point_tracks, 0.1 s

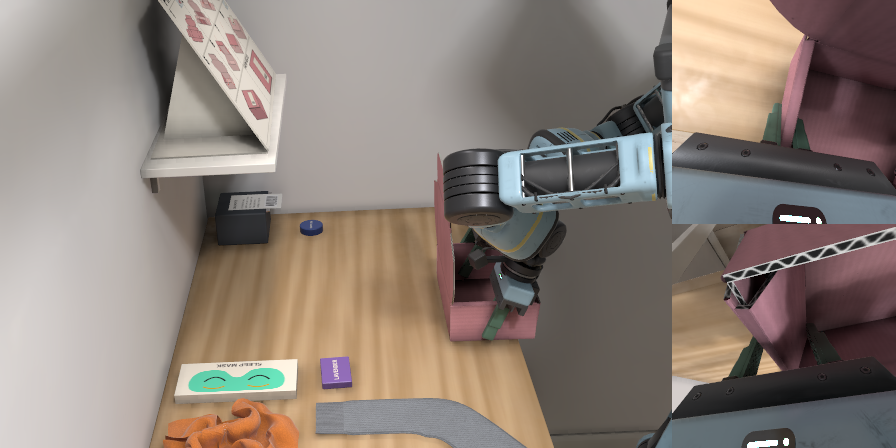R 252 75 1870, -44 81 38, 2 43 -90, 60. L 271 188 1672, -33 85 41, 0 -44 90, 8. Base. Camera 1716, -5 -90 -44
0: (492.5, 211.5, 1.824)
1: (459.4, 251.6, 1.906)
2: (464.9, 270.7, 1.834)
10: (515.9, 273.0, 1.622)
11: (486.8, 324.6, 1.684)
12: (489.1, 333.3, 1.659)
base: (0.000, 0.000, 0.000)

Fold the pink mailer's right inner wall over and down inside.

0: (492.2, 212.3, 1.825)
1: (460.5, 256.9, 1.890)
2: (463.2, 266.5, 1.854)
10: (516.6, 274.1, 1.623)
11: (487.3, 326.7, 1.681)
12: (488.9, 332.8, 1.663)
